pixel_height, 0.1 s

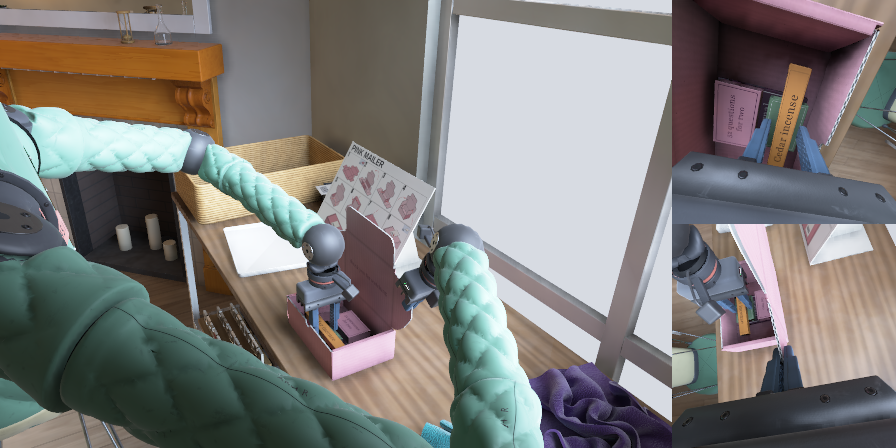R 146 623 897, -26 84 47, 87 0 49, 2. L -26 749 987, 0 100 0, -88 0 -48, 36. Base. Camera 796, 0 45 89, 100 0 0

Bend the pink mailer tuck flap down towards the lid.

R409302172500500500498 L323324052500500500500 B500500500
